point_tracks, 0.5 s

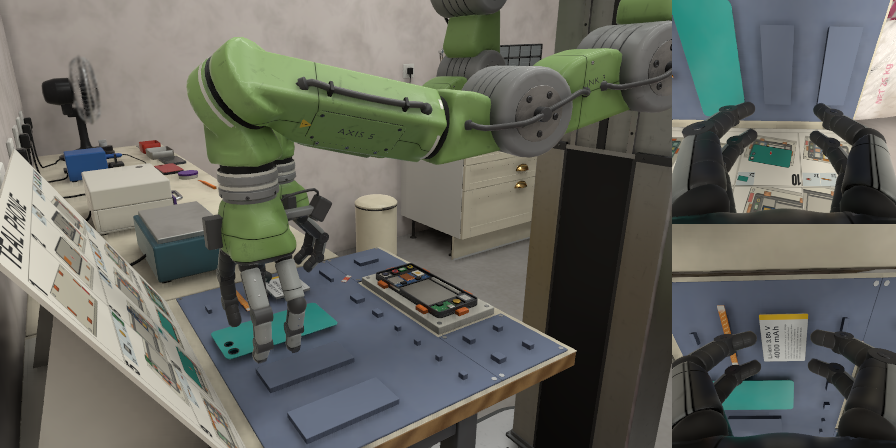R -84 75 798, 4 95 32, 87 -19 46, 55, tips 18 -35 135, 18 35 135, -18 35 135, -18 -35 135. L -81 113 548, 4 95 32, 49 26 -83, 65, tips 19 40 147, 18 -40 146, -18 -41 147, -18 41 147. Base. Camera 359, -4 -95 -32
0: (276.8, 197.7, 0.760)
1: (260.6, 275.5, 0.780)
2: (303.3, 264.7, 0.815)
3: (0.018, -0.035, 0.135)
4: (0.018, 0.035, 0.135)
5: (-0.018, 0.035, 0.135)
6: (-0.018, -0.035, 0.135)
10: (251.4, 222.4, 0.510)
11: (276.2, 343.7, 0.513)
12: (248.0, 310.0, 0.583)
13: (0.019, 0.040, 0.147)
14: (0.018, -0.040, 0.146)
15: (-0.018, -0.041, 0.147)
16: (-0.018, 0.041, 0.147)
base: (0.000, 0.000, 0.000)

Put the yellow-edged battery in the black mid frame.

0: (277.6, 212.0, 0.767)
1: (261.5, 288.7, 0.788)
2: (303.7, 277.4, 0.823)
3: (0.018, -0.036, 0.135)
4: (0.018, 0.036, 0.134)
5: (-0.018, 0.036, 0.135)
6: (-0.018, -0.036, 0.135)
10: (251.3, 222.5, 0.510)
11: (276.2, 343.8, 0.513)
12: (247.9, 310.1, 0.583)
14: (0.018, -0.040, 0.147)
16: (-0.018, 0.040, 0.147)
